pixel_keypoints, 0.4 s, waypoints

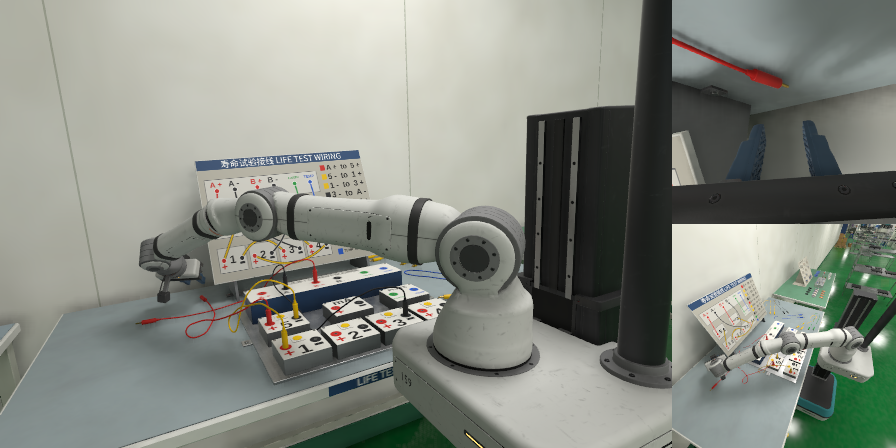R -418 166 1165, 10 41 91, -99 6 8, 35. Base. Camera 421, -7 -98 -19

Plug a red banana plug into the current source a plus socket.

R348591513375604513357606513 B500500500
